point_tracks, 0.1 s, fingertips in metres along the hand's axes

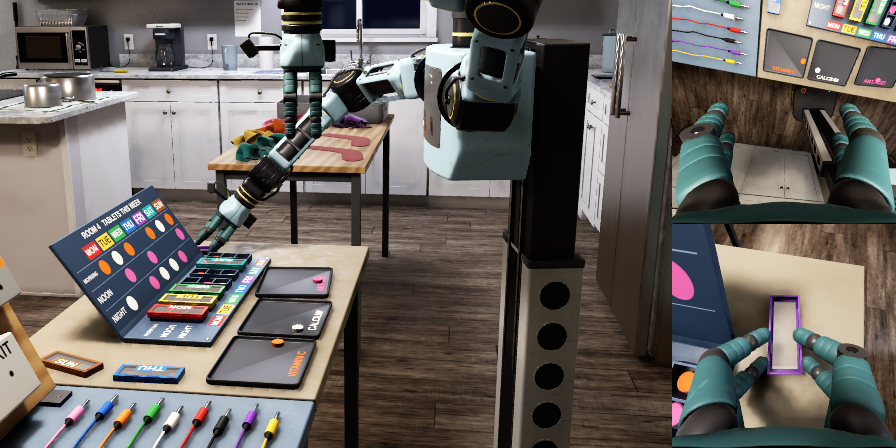R -309 44 1918, -66 73 16, -6 -27 96, 22, tips 19 -21 129, 19 17 129, -19 27 131, -19 -26 130. L -49 -152 1213, 1 96 26, -3 -26 96, 112, tips 19 66 131, 19 -66 131, -19 -66 131, -19 66 131. Base. Camera 572, -1 -96 -26
0: (238.2, 204.7, 1.898)
1: (205.1, 244.1, 1.898)
2: (206.7, 239.1, 1.938)
3 thumb: (0.019, -0.021, 0.129)
4 index: (0.019, 0.017, 0.129)
5 middle: (-0.019, 0.027, 0.131)
6 ring: (-0.019, -0.026, 0.130)
10: (301.2, 41.0, 1.181)
11: (303.1, 116.3, 1.276)
12: (302.2, 128.8, 1.149)
13 thumb: (0.019, 0.066, 0.131)
14 index: (0.019, -0.066, 0.131)
15 middle: (-0.019, -0.066, 0.131)
16 ring: (-0.019, 0.066, 0.131)
base: (0.000, 0.000, 0.000)

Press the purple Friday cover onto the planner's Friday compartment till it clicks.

0: (237.9, 202.6, 1.898)
1: (205.1, 242.3, 1.897)
2: (206.7, 237.4, 1.937)
4 index: (0.019, 0.016, 0.129)
5 middle: (-0.019, 0.017, 0.129)
6 ring: (-0.019, -0.016, 0.128)
10: (300.7, 41.1, 1.181)
11: (302.6, 116.5, 1.276)
12: (301.7, 128.8, 1.149)
